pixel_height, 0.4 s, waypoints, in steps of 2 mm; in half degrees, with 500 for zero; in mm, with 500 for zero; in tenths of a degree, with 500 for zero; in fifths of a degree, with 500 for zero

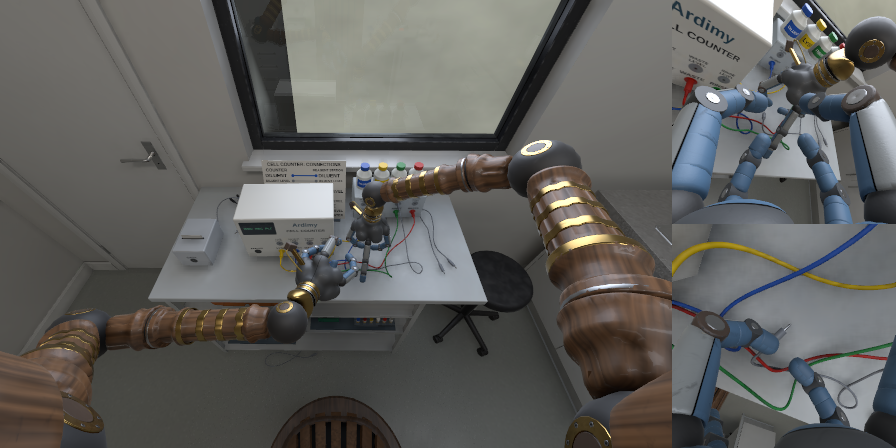R 120 856 590, 0 100 -1, 98 0 -19, 24, tips 0 -21 162, 146 0 158, 0 22 162, -146 0 158. L -1 662 436, 34 40 85, 15 -92 37, 56, tips 0 37 179, 38 0 178, 0 -38 179, -38 0 179. Base. Head 0 50. Camera 1745, 0 77 64, 100 0 0

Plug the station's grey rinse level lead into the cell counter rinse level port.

R366253417501501500500t500499500i500500500m500501500r500500500 L334253541500500499501t500500499i500500500m500500500r500500500 B500500500
